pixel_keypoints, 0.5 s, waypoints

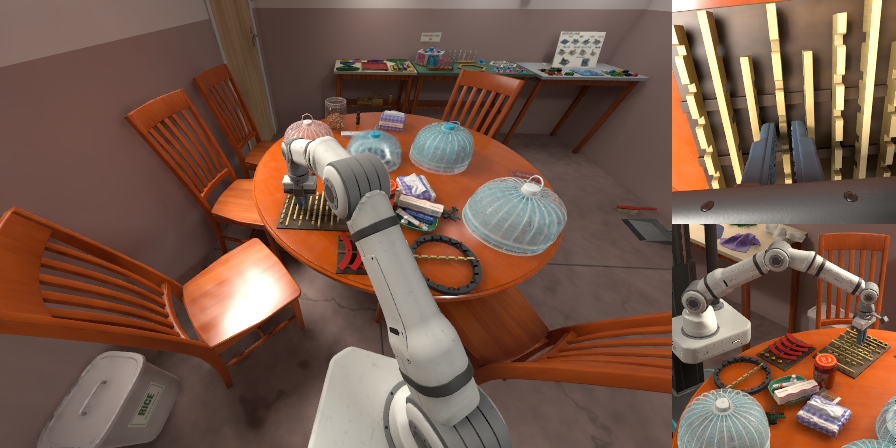R -124 -70 845, 0 69 73, 100 4 -4, 13. Camera 597, 0 -68 -73

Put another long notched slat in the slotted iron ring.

R463428491463468492469468493
